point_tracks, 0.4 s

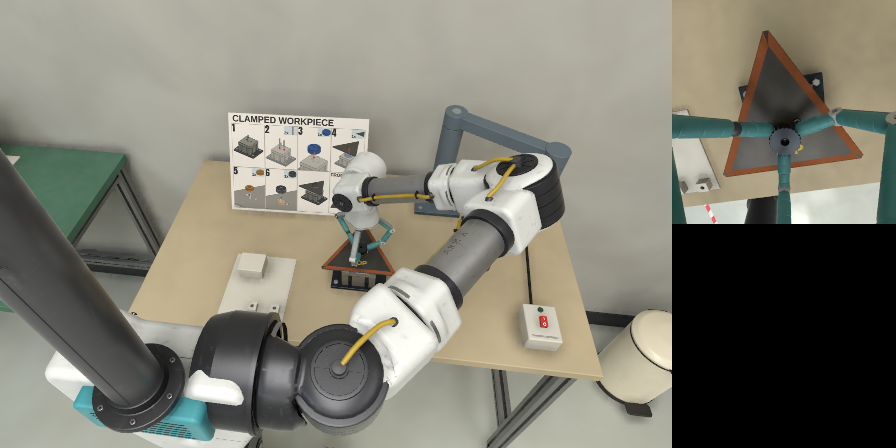R 64 83 1157, 1 66 75, 68 55 -49, 29, tips 0 -20 167, 19 10 167, -18 11 167. Base. Camera 1016, -1 -66 -75
0: (360.8, 224.6, 1.067)
1: (352.8, 248.9, 1.169)
2: (365.7, 259.6, 1.145)
3: (0.000, -0.020, 0.167)
4: (0.019, 0.010, 0.167)
5: (-0.018, 0.011, 0.167)
base: (0.000, 0.000, 0.000)

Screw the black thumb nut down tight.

0: (360.6, 224.3, 1.066)
1: (359.6, 248.8, 1.168)
2: (358.7, 259.0, 1.145)
3: (0.000, -0.014, 0.164)
4: (0.010, 0.006, 0.163)
5: (-0.010, 0.006, 0.163)
